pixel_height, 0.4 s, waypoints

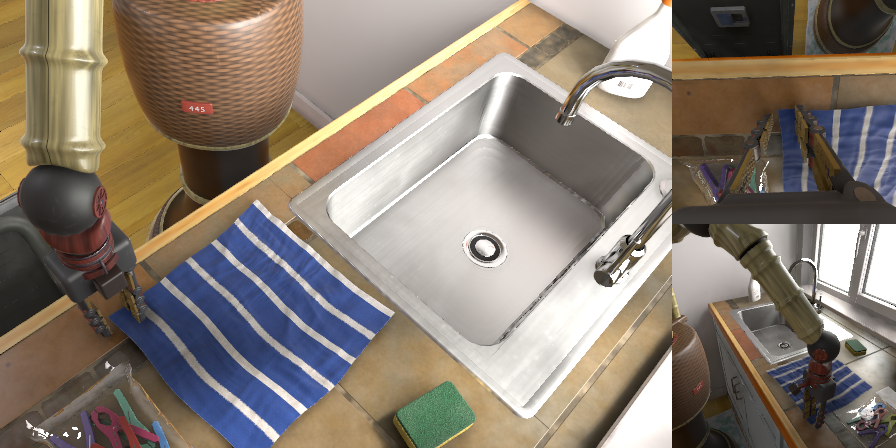R -245 814 397, 0 100 0, 70 0 71, 36. Camera 1006, 7 81 58, 100 -9 0

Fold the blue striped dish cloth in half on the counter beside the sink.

R119312189500501500464
